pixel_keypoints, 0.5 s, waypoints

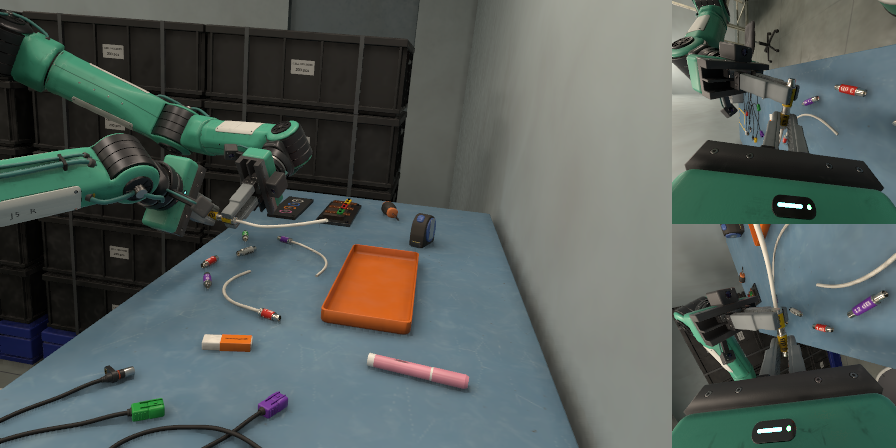R -213 -17 897, 31 27 91, -28 94 -18, 11. L -173 -12 891, -40 66 -63, 13 73 68, 11. Camera 349, 8 -96 -27

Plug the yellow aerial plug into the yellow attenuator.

R331450495378476493374494496 L435425495400496490396482499
